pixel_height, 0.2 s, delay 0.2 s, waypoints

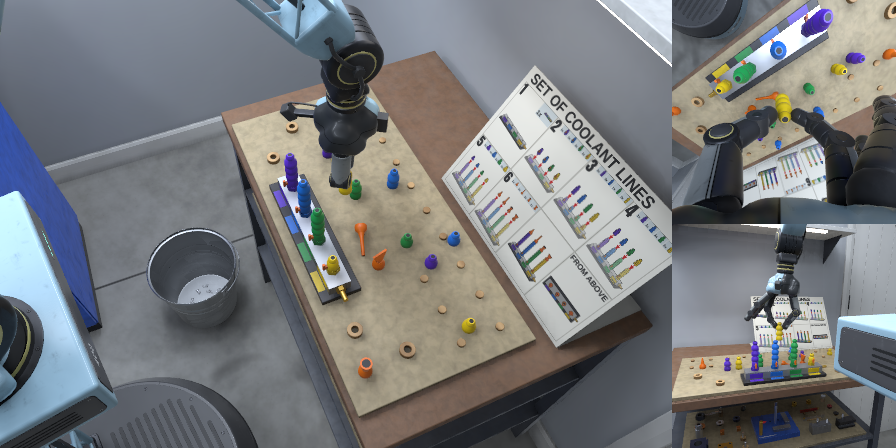R 18 762 629, 1 100 7, 18 -7 98, 16, tips 0 -21 176, 30 116 163, 0 19 178, -30 116 163. Base. Camera 957, 0 83 56, 100 0 0

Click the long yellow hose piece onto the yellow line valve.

R339191199499504501485t500505498i500499501m500492497r500499501 B500500500
